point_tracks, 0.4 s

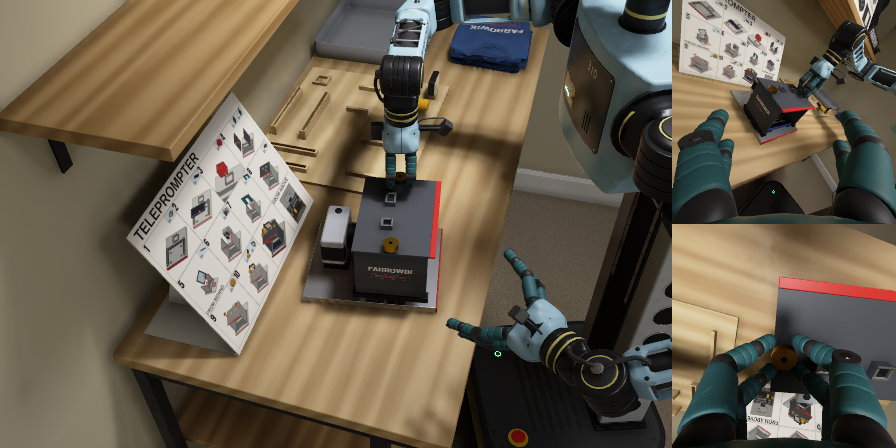R 121 -90 1324, 5 72 69, -4 69 -72, 14, tips 18 -15 131, 19 15 131, -19 15 131, -19 -16 131. L 227 107 1039, -50 -42 76, 63 -77 -1, 112, tips 19 66 131, 19 -66 131, -19 -66 131, -19 66 131. Base. Camera 1024, -5 -72 -69
0: (399.9, 123.6, 1.241)
1: (398.8, 169.7, 1.336)
2: (399.3, 181.3, 1.311)
3: (0.018, -0.015, 0.131)
4: (0.019, 0.015, 0.131)
5: (-0.019, 0.015, 0.131)
6: (-0.019, -0.016, 0.131)
10: (546.5, 338.7, 0.948)
11: (515.8, 260.5, 1.038)
12: (459.6, 328.9, 1.040)
13: (0.019, 0.066, 0.131)
14: (0.019, -0.066, 0.131)
15: (-0.019, -0.066, 0.131)
16: (-0.019, 0.066, 0.131)
base: (0.000, 0.000, 0.000)

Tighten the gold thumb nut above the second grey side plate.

0: (400.0, 123.4, 1.240)
1: (392.0, 172.0, 1.331)
2: (406.9, 178.5, 1.315)
3: (0.019, -0.015, 0.131)
10: (546.5, 338.7, 0.948)
11: (515.7, 260.5, 1.039)
12: (459.6, 329.0, 1.040)
16: (-0.019, 0.065, 0.131)
